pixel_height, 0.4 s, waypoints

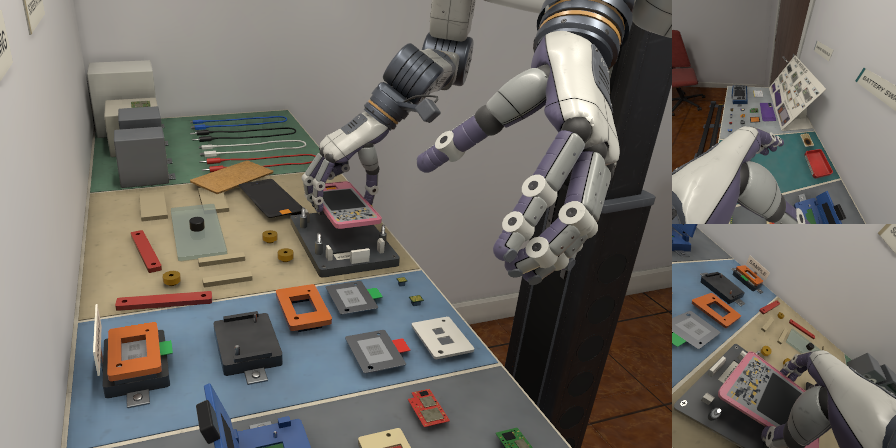R 23 411 884, -3 100 0, -95 -3 -31, 70, tips 15 6 125, 24 90 125, 6 91 126, -11 42 56, -22 41 51. L 97 175 381, -70 70 -14, -33 -13 94, 96, tips 15 12 123, 21 -106 124, 4 -106 125, -13 -107 122, -28 -104 102. Base. Camera 480, 1 46 89, 100 -3 0

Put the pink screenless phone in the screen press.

R344213052499500499486t501519499i499490500m500492500r500500500l501499501 L468197306500500500500 B500500500
